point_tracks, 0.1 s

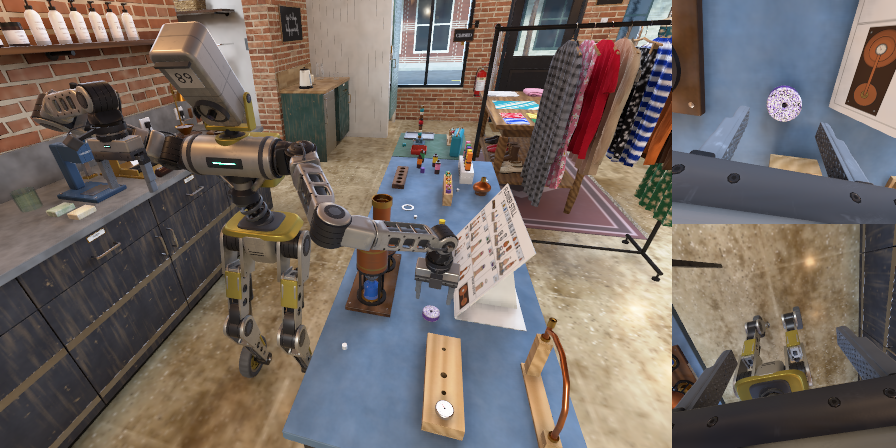R -510 -97 815, 4 86 51, -97 -9 24, 110. L 279 209 933, 7 82 57, 94 14 -31, 74. Base. Camera 751, -4 -86 -51
0: (112.6, 136.6, 0.753)
1: (153.1, 185.9, 0.800)
2: (110.6, 182.5, 0.830)
10: (437.1, 264.7, 0.864)
11: (449.5, 299.2, 0.919)
12: (415.7, 292.4, 0.947)
base: (0.000, 0.000, 0.000)

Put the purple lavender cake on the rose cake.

10: (436.3, 271.3, 0.876)
11: (448.6, 305.0, 0.931)
12: (415.2, 298.1, 0.960)
